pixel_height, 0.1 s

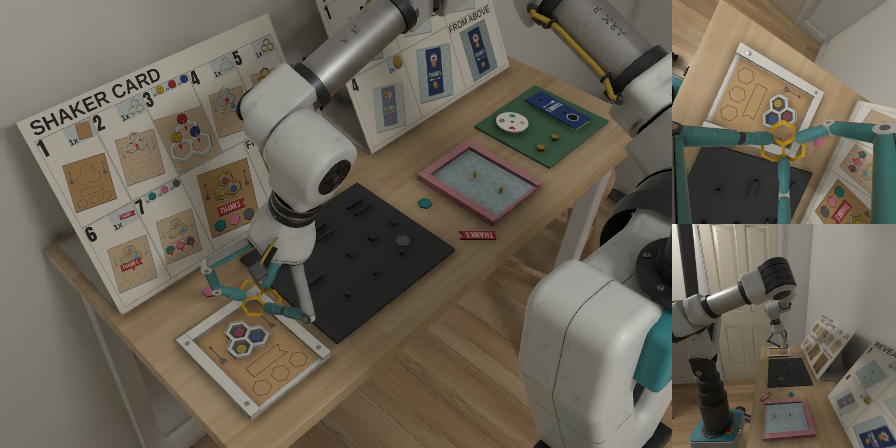R -113 762 603, -30 95 4, -61 -22 76, 32, tips 0 -21 167, 20 11 168, -19 11 167. Camera 808, 0 71 71, 100 0 0

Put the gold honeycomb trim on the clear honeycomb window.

R249322033497495477485t500506497i492495496m508495496
